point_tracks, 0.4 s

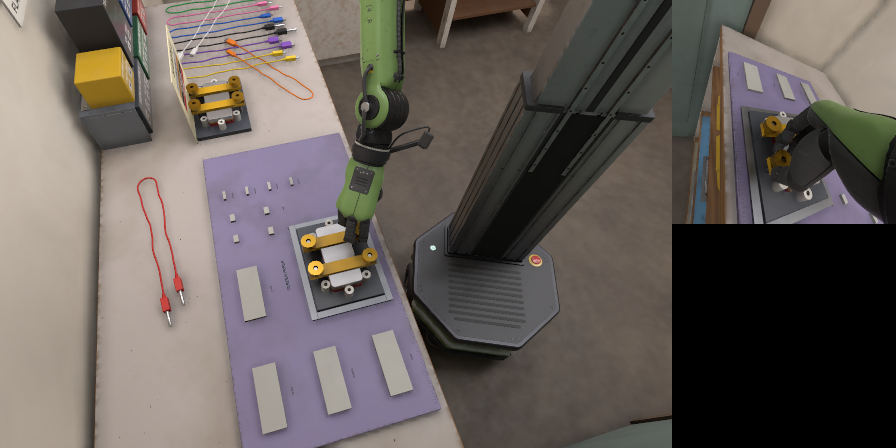R 47 8 760, -3 53 85, -35 79 -51, 17, tips 16 31 124, 26 62 126, 5 64 125, -10 42 59. Base. Camera 728, 1 -51 -86
0: (365.8, 188.0, 0.658)
1: (363.1, 219.3, 0.769)
2: (356.8, 235.0, 0.750)
3: (0.016, 0.031, 0.124)
4: (0.026, 0.062, 0.126)
5: (0.005, 0.064, 0.125)
6: (-0.010, 0.042, 0.059)
base: (0.000, 0.000, 0.000)

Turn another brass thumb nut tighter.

0: (363.1, 191.2, 0.655)
1: (364.1, 224.2, 0.763)
2: (355.4, 231.2, 0.756)
3: (0.018, 0.062, 0.110)
4: (0.021, 0.045, 0.119)
5: (0.005, 0.050, 0.118)
6: (-0.010, 0.043, 0.056)
